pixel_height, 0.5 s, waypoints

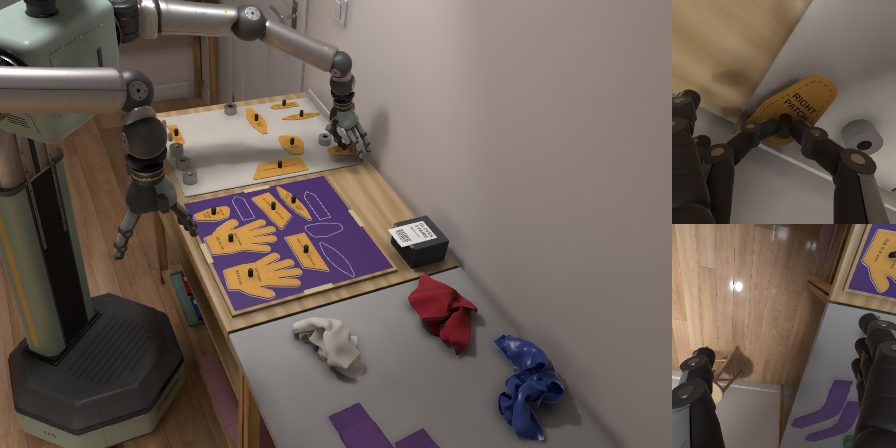R -275 857 963, -1 100 0, 75 0 66, 126, tips 0 -75 145, 23 74 147, 0 74 147, -23 74 147. L 135 1128 1791, 13 99 10, -82 5 57, 8, tips 0 14 145, 23 -80 145, 0 -11 146, -23 -78 145. Base. Camera 1197, 6 63 77, 100 -10 0

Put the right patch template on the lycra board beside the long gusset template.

R154237339 L340153084500562500492t500487495i500500500m500519491r500500500 B500500500
